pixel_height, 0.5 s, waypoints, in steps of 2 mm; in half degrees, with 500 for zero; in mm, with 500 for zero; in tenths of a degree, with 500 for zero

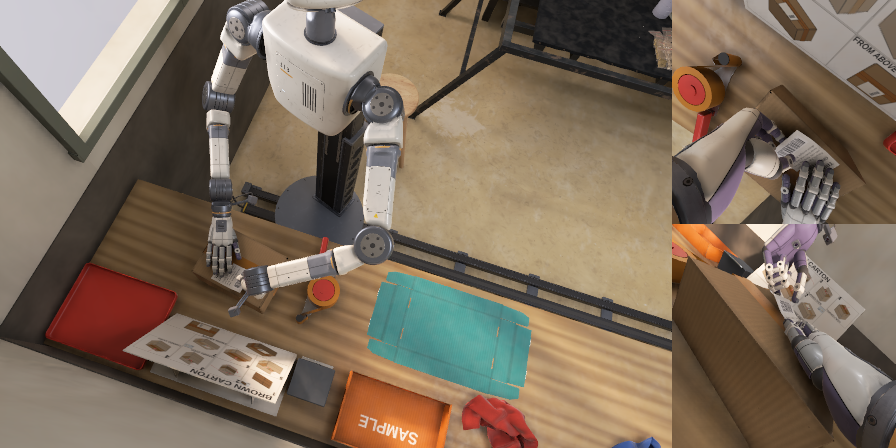R -273 1388 452, 1 93 -38, 4 -38 -92, 30, tips 55 104 74, 28 144 95, 4 154 101, -18 145 97, -40 123 85. L -210 1307 339, -62 61 49, -54 -79 29, 5, tips 15 -33 124, 15 -64 125, 7 -43 73, -10 -41 65, -22 -39 58. Base. Camera 2241, 6 92 38, 100 -6 0

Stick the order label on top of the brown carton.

R230252422505500500485t500500500i499497505m501495504r500497504l500500500 L245281468500500500498t499500500i500504500m500500501r500501501l501500502 B500500500
